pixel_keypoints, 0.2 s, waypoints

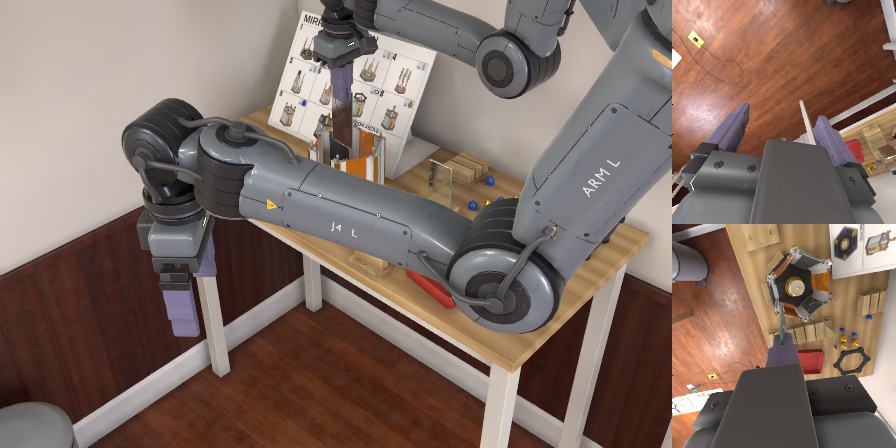R 11 -249 1392, 2 76 65, 73 -45 51, 2. L -166 84 872, 3 81 58, 5 -58 81, 94. Base. Camera 917, -3 -81 -58

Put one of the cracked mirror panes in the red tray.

R546266471544349482550344478 L344481500369559500349655500 B500500500
